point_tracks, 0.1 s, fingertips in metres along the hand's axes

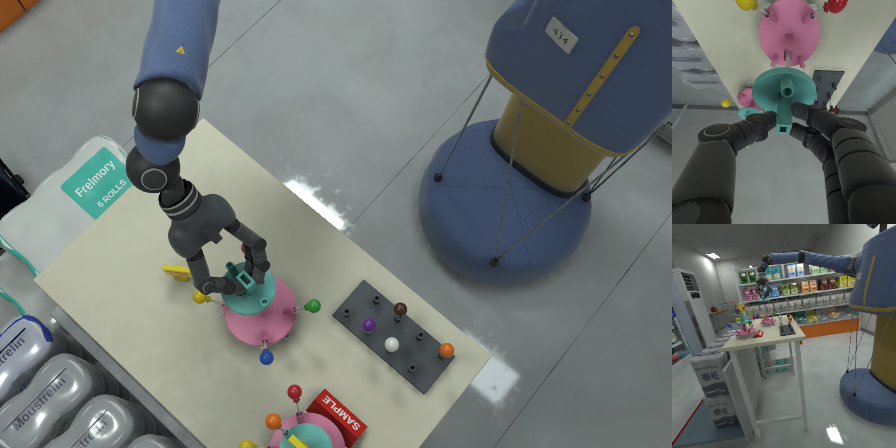R -155 91 1184, 42 66 62, 69 -67 25, 12, tips 0 -18 176, 15 17 178, -15 16 178. Base. Camera 2260, 1 -33 -94
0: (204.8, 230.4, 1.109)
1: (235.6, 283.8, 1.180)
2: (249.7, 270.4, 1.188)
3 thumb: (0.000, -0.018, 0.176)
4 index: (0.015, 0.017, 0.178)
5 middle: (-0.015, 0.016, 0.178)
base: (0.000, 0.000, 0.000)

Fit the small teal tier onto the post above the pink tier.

0: (207.0, 235.3, 1.118)
1: (241.8, 284.3, 1.191)
2: (250.0, 275.8, 1.196)
3 thumb: (0.000, 0.009, 0.162)
4 index: (0.015, -0.004, 0.168)
5 middle: (-0.015, -0.008, 0.167)
